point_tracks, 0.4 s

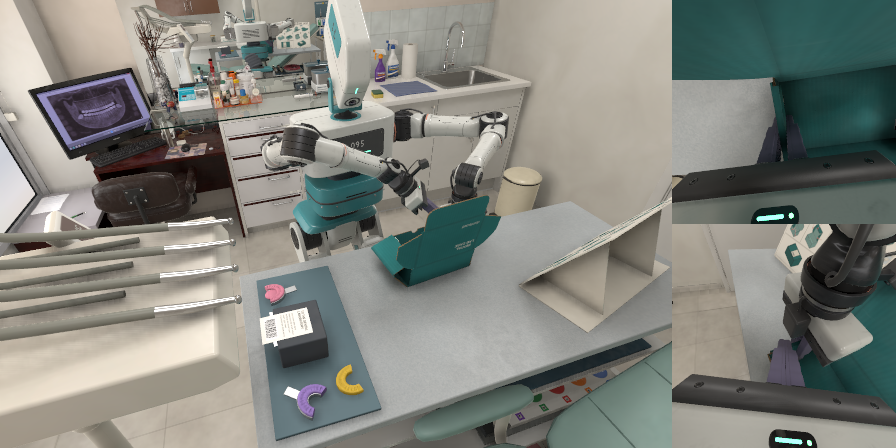R 348 -7 1112, 76 58 29, -13 58 -81, 0. L 374 78 1122, 4 82 57, -92 25 -29, 10. Base. Camera 742, -4 -82 -58
0: (419.4, 198.0, 1.077)
1: (445.5, 219.1, 1.120)
2: (446.3, 222.7, 1.103)
10: (459.1, 216.1, 1.053)
11: (449.3, 248.8, 1.118)
12: (457.0, 246.3, 1.126)
base: (0.000, 0.000, 0.000)

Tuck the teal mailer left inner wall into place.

0: (420.7, 195.4, 1.067)
1: (446.0, 217.4, 1.113)
2: (446.8, 221.9, 1.093)
10: (459.3, 216.9, 1.053)
11: (449.4, 249.5, 1.118)
12: (456.9, 247.0, 1.126)
